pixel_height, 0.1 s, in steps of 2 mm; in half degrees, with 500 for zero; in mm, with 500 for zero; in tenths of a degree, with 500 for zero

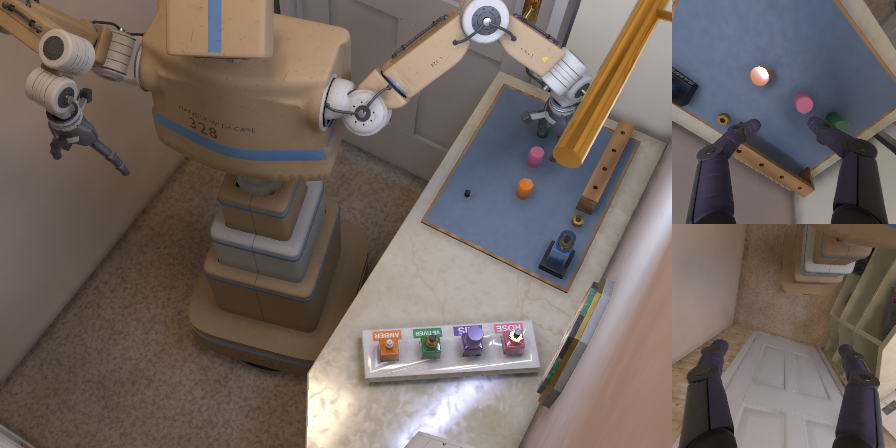R -523 1361 878, 0 100 0, 96 0 -27, 126, tips 0 -74 146, 0 74 147. L 460 1581 1056, 0 100 0, -23 0 97, 55, tips 0 36 146, 0 -36 147. Base. Camera 2571, -2 88 47, 100 2 0

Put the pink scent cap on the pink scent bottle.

R089161605i500500500 L541141473500502500501t500500500i500501500 B500500500
